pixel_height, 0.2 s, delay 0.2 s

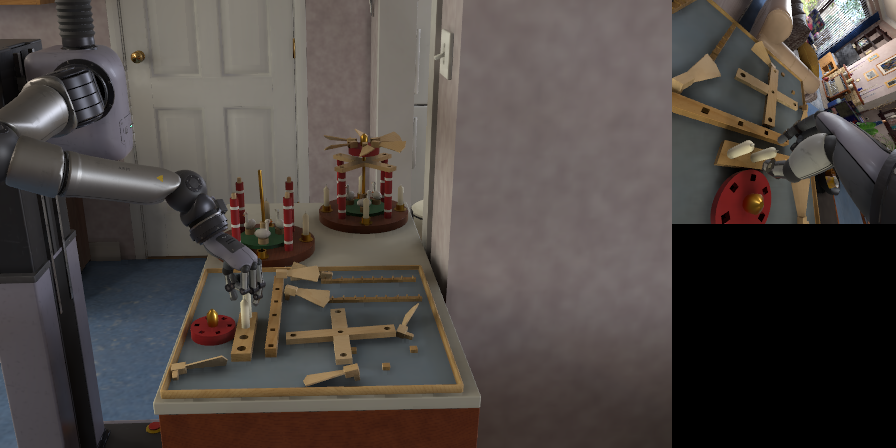R -157 520 1036, 0 100 0, 88 0 -47, 18, tips 12 18 105, 13 60 106, 5 37 62, -8 34 55. Base. Camera 598, 0 35 94, 100 1 0

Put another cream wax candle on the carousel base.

R244304061500500500501t500500500i500500500m500500500r500499500
